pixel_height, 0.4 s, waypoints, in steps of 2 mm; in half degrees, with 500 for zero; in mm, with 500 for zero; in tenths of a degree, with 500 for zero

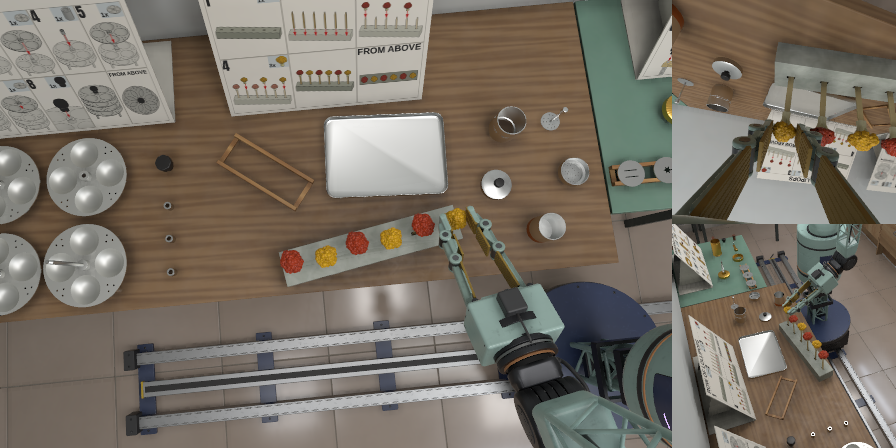R 223 834 110, -23 49 84, -96 1 -27, 38. Base. Camera 1807, 0 99 13, 100 0 0

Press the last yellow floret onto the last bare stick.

R459226484502500500515 B500500500
